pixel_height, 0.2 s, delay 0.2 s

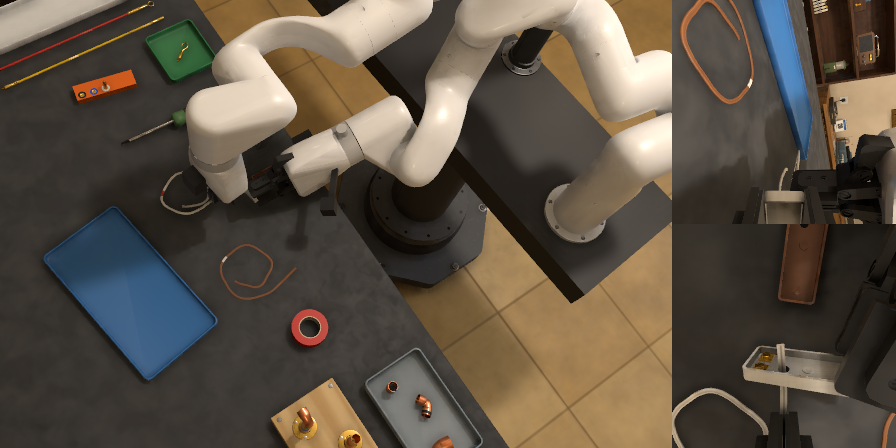R -47 1185 526, 1 100 0, 67 0 -74, 1. L 33 1191 537, -85 27 -45, -33 -94 4, 24. Camera 1247, 12 92 37, 99 -13 0

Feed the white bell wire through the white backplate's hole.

R226182064501500500499 L264188056500500500476
